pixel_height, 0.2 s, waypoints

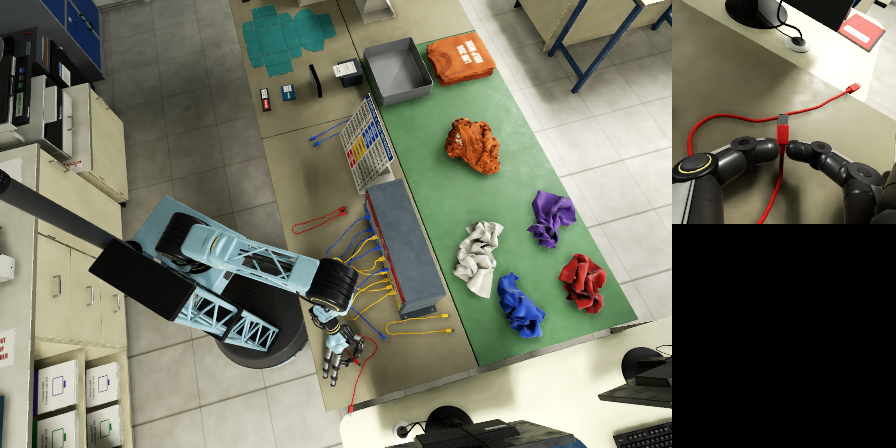R -9 1631 51, 40 70 -59, -73 -15 -67, 6, tips 0 -17 159, 30 126 155, 0 12 161, -30 126 155. Camera 1659, -5 93 37, 100 5 0

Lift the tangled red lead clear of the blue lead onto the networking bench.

R350359029500514500494t500510494m500485491
